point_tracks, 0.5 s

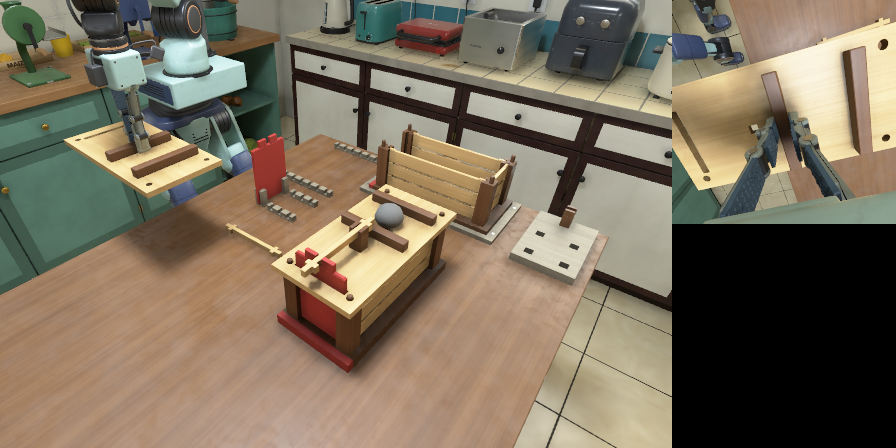R -417 -176 882, -1 80 60, 77 38 -51, 17. Base. Camera 625, 0 -80 -60
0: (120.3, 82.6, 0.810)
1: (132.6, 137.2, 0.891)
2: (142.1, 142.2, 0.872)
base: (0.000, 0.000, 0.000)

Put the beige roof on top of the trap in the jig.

0: (120.1, 81.9, 0.809)
1: (134.4, 137.6, 0.886)
2: (139.8, 140.5, 0.875)
base: (0.000, 0.013, 0.000)
